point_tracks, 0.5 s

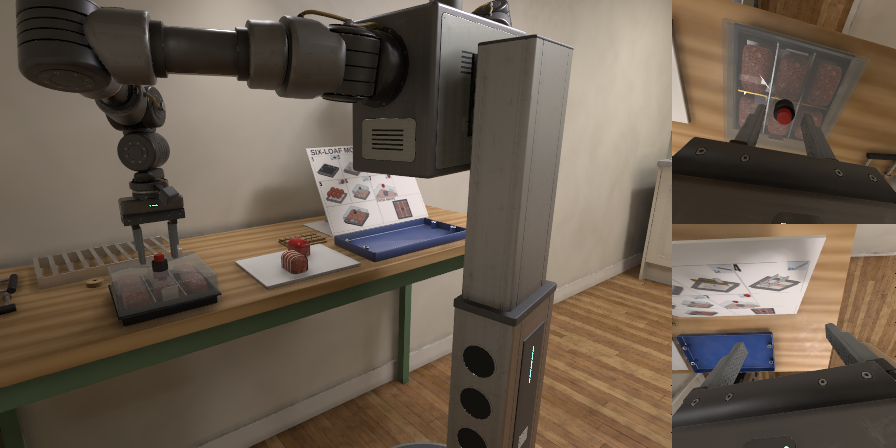R 274 -297 1425, 2 97 25, 71 -19 68, 110. L -360 62 824, 2 97 25, -84 15 -53, 50. Base. Camera 1237, -2 -97 -25
0: (414.2, 102.8, 1.395)
1: (402.1, 139.3, 1.381)
2: (423.4, 137.5, 1.470)
10: (149.8, 195.6, 0.793)
11: (138.7, 257.1, 0.805)
12: (175.6, 250.5, 0.842)
base: (0.000, 0.000, 0.000)

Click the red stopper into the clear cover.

0: (414.1, 102.8, 1.396)
1: (402.1, 139.3, 1.381)
2: (423.4, 137.6, 1.470)
10: (146.1, 169.8, 0.780)
11: (135.0, 232.8, 0.792)
12: (172.6, 227.1, 0.829)
